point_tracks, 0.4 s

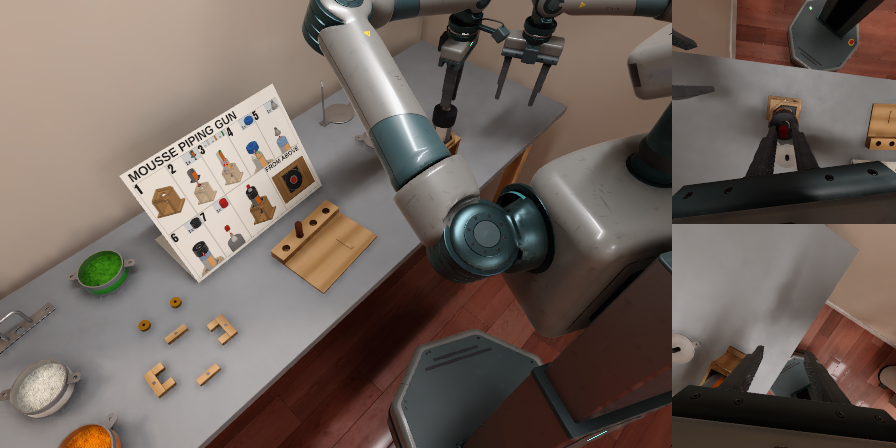R 475 -338 1141, 3 61 79, 92 30 -26, 74. L 282 -314 1075, 3 61 79, -50 69 -52, 26. Base. Camera 888, -3 -61 -79
0: (528.7, 53.9, 1.046)
1: (496.0, 91.8, 1.153)
2: (532.4, 99.5, 1.128)
10: (457.1, 53.0, 0.980)
11: (444.2, 102.3, 1.064)
12: (450.9, 92.5, 1.087)
base: (0.000, 0.000, 0.000)

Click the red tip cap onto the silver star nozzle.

0: (528.6, 54.0, 1.046)
1: (496.0, 91.9, 1.153)
2: (532.3, 99.5, 1.128)
10: (457.1, 51.7, 0.978)
11: (445.3, 99.6, 1.065)
12: (450.0, 92.6, 1.081)
